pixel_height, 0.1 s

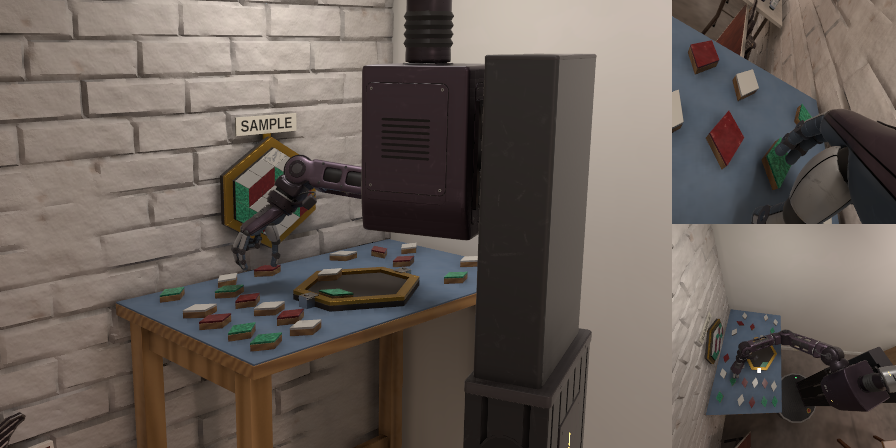R -157 426 1596, 0 100 -1, -95 0 -32, 48, tips 13 9 105, 20 70 106, 6 70 106, -8 34 55, -18 33 50. Base. Camera 494, 0 21 98, 100 0 0

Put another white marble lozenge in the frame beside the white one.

R243258066500513500499t500500500i500500500m500500500r500500500l500500499 B500500500
